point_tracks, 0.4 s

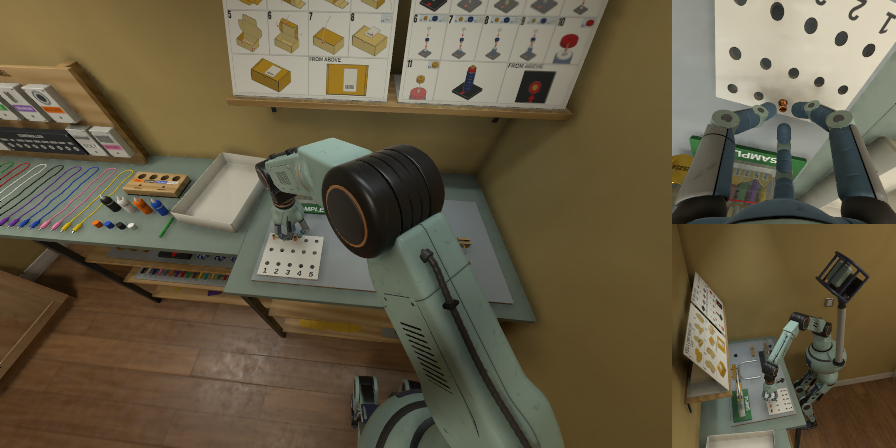R -139 29 727, 0 59 80, -95 -24 18, 22, tips 0 -19 147, 16 9 147, -16 9 147. Base. Camera 665, 0 -60 -80
0: (285.7, 208.0, 0.631)
1: (298.3, 233.5, 0.724)
2: (286.5, 230.4, 0.731)
3: (0.000, -0.019, 0.147)
4: (0.016, 0.009, 0.147)
5: (-0.016, 0.009, 0.147)
base: (0.000, 0.000, 0.000)

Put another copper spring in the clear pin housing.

0: (286.8, 209.9, 0.639)
1: (298.5, 234.9, 0.732)
2: (287.5, 231.9, 0.739)
3: (0.000, -0.016, 0.147)
4: (0.014, 0.008, 0.147)
5: (-0.014, 0.008, 0.147)
